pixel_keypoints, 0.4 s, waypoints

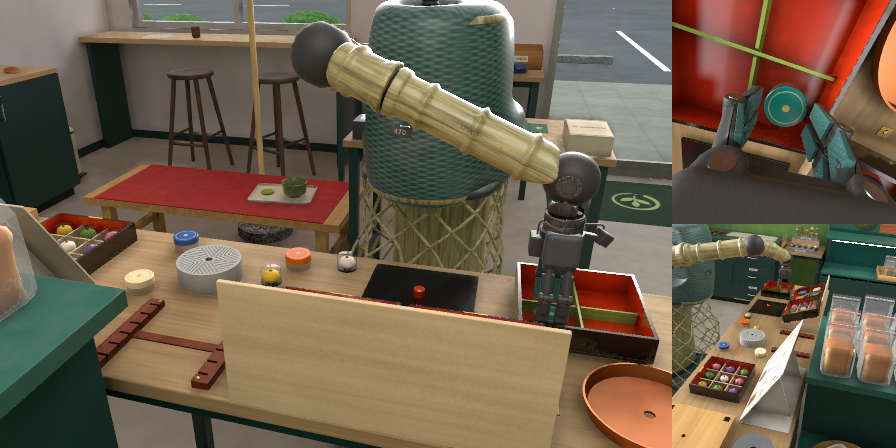R 377 138 1016, 1 91 42, -24 41 -88, 63. Base. Camera 1460, -1 -91 -42

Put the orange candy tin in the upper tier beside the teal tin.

R682480520674556518675590520 B500500500
